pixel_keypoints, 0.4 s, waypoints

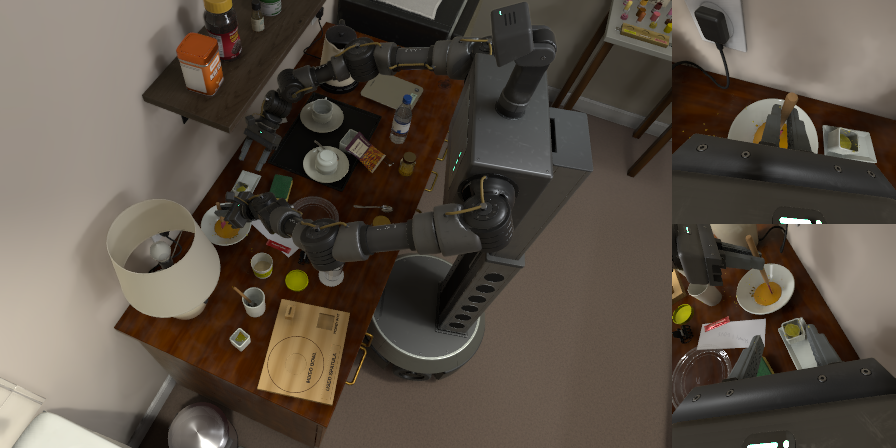R -282 -205 1634, -46 85 26, -82 -51 25, 60. L -365 -42 1564, -80 2 60, 35 -79 50, 11. Base. Camera 1458, 6 -51 -86

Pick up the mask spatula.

R429357500 L419481497394479496390487499 B500500500
